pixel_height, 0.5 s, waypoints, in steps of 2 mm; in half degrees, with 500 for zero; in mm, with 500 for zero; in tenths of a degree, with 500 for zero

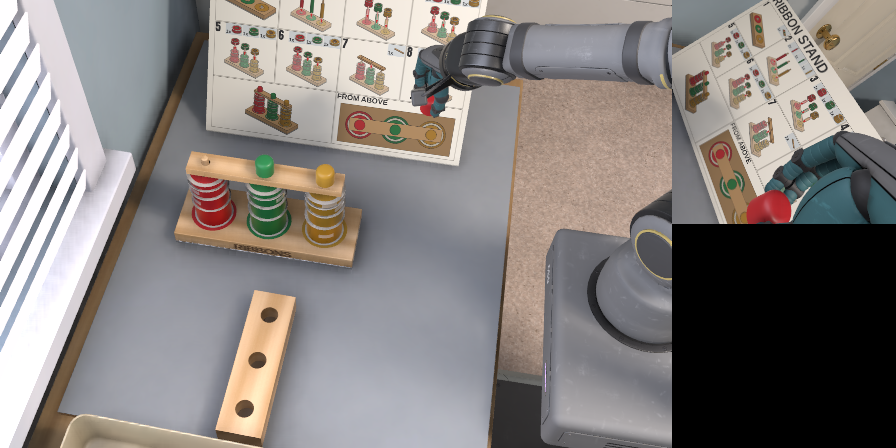R 144 849 781, 0 100 0, -27 0 96, 19, tips 13 22 104, 21 54 105, 6 53 106. Base. Camera 1848, 1 83 56, 100 -2 0

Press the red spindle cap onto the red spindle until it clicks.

R319126501499449501485t502514496i499494498m500494498 B500500500
